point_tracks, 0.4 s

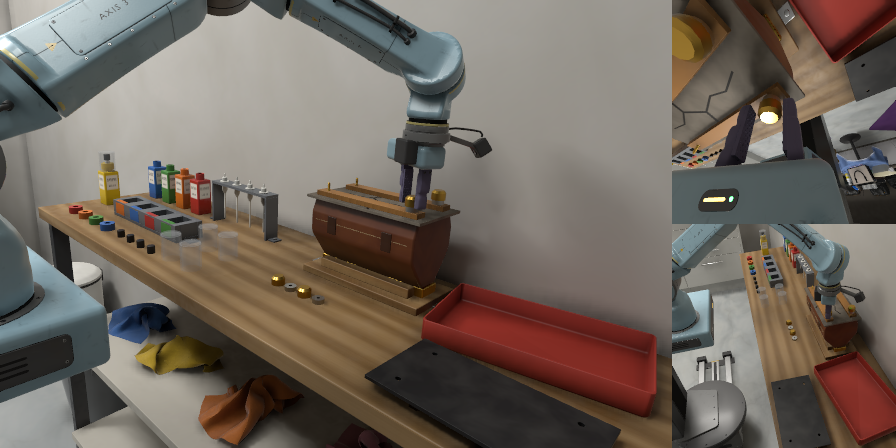R 128 -36 731, -6 96 29, 40 29 -87, 34. Base. Camera 350, 5 -96 -28
0: (426.8, 120.6, 0.696)
1: (408.4, 195.4, 0.754)
2: (427.6, 203.9, 0.708)
base: (0.000, 0.000, 0.000)

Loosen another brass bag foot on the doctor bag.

0: (420.0, 120.2, 0.696)
1: (413.4, 195.2, 0.757)
2: (409.8, 203.0, 0.707)
